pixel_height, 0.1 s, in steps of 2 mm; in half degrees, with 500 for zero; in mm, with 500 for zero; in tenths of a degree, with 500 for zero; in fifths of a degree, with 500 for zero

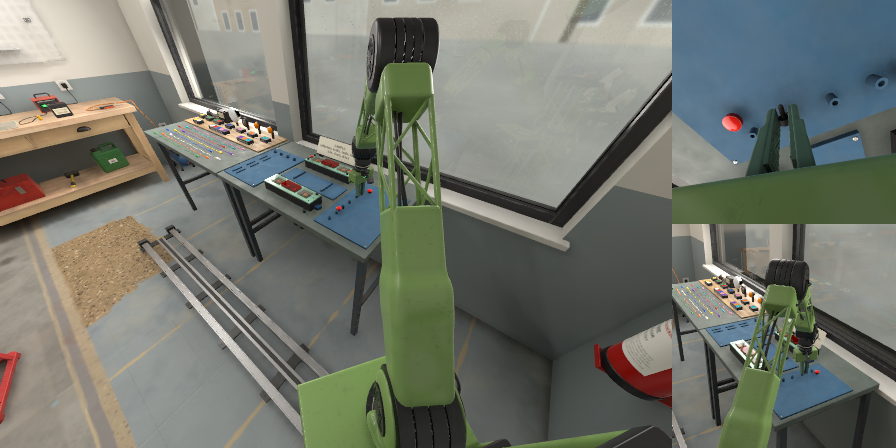R 114 625 897, 0 100 0, -78 0 -63, 13. Base. Head -16 42. Camera 1474, 0 67 74, 100 0 0

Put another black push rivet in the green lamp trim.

R358190438497481494495 B500500500
